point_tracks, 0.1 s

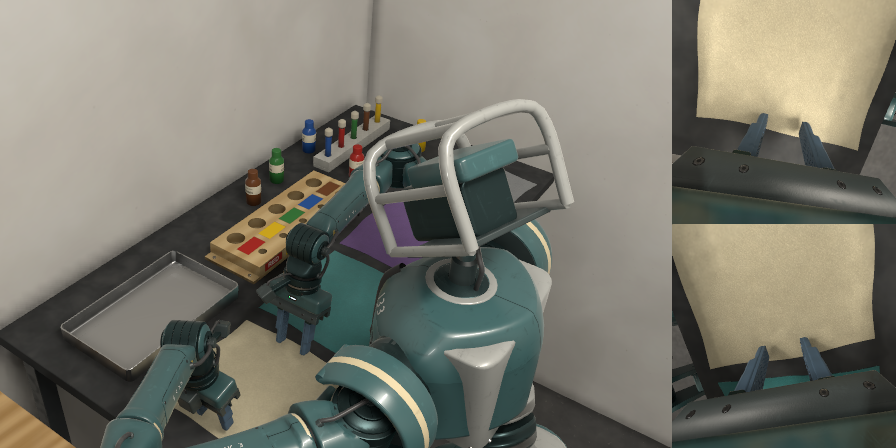R -80 220 1407, -14 89 43, -83 -35 44, 45. L -204 320 1260, 8 70 71, 83 35 -44, 45. Base. Camera 1031, 4 -81 -58
0: (300.2, 285.8, 1.355)
1: (306.3, 347.7, 1.393)
2: (278.6, 333.3, 1.422)
10: (198.4, 373.6, 1.175)
11: (228.1, 422.2, 1.246)
12: (198.9, 404.6, 1.274)
base: (0.000, 0.000, 0.000)

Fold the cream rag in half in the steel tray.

0: (299.9, 289.5, 1.358)
1: (306.0, 351.2, 1.396)
2: (278.3, 336.7, 1.424)
10: (198.8, 376.7, 1.179)
11: (228.3, 425.1, 1.250)
12: (199.2, 407.4, 1.278)
